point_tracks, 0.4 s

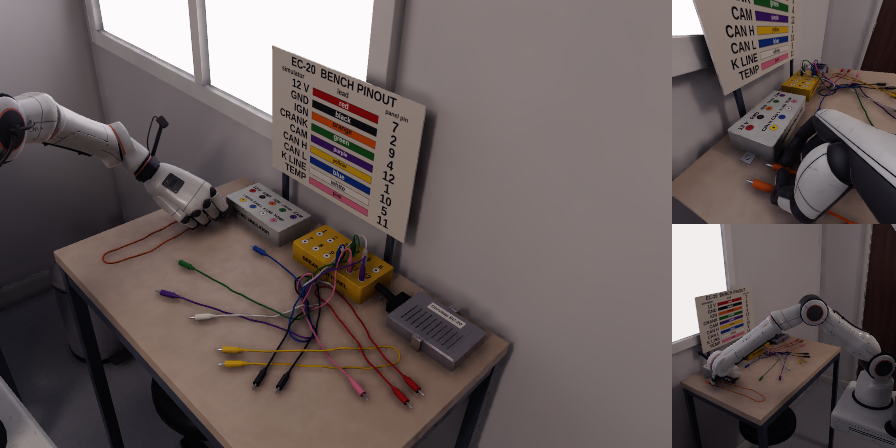R -293 -29 1379, 30 43 85, 80 38 -47, 0, tips 25 53 154, 27 78 157, 9 64 89, -14 61 80, -31 59 73. Base. Camera 778, 6 -82 -57
0: (191.6, 187.7, 1.277)
1: (213.7, 209.8, 1.384)
2: (219.4, 212.8, 1.374)
3: (0.025, 0.053, 0.154)
4: (0.027, 0.078, 0.157)
5: (0.009, 0.064, 0.089)
6: (-0.014, 0.061, 0.080)
7: (-0.031, 0.059, 0.073)
base: (0.000, 0.000, 0.000)

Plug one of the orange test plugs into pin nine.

0: (196.9, 171.6, 1.250)
1: (218.6, 199.9, 1.351)
2: (224.9, 201.6, 1.341)
3: (0.026, 0.069, 0.147)
4: (0.029, 0.062, 0.148)
5: (0.009, 0.065, 0.087)
6: (-0.015, 0.062, 0.077)
7: (-0.031, 0.060, 0.071)
